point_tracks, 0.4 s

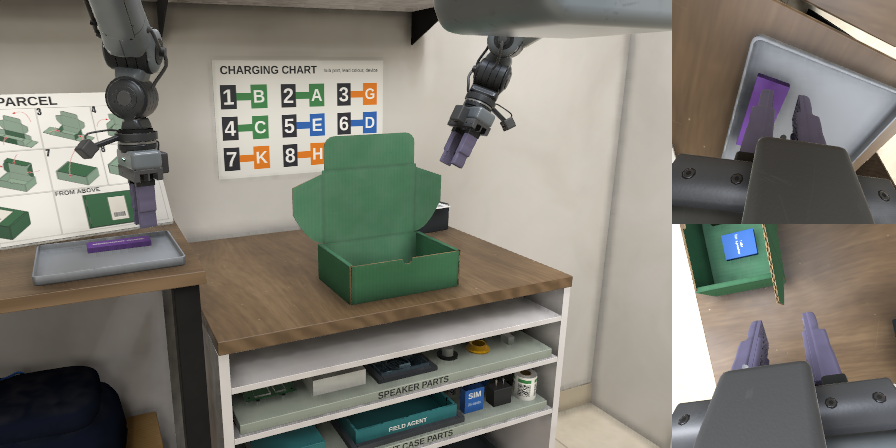R 263 -144 1269, -42 91 3, -39 -21 89, 35. L -336 -10 992, 1 97 25, 58 20 -79, 21. Base. Camera 414, -1 -97 -25
0: (474.6, 110.4, 1.265)
1: (458.8, 160.5, 1.245)
2: (444.8, 157.7, 1.294)
10: (137.1, 149.4, 0.962)
11: (147.7, 219.8, 0.976)
12: (140.6, 215.4, 1.008)
base: (0.000, 0.000, 0.000)

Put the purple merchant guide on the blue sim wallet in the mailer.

0: (474.5, 110.4, 1.265)
1: (458.8, 160.4, 1.245)
2: (444.7, 157.6, 1.294)
10: (104.2, 151.3, 0.954)
11: (112.6, 222.2, 0.969)
12: (110.9, 217.9, 0.999)
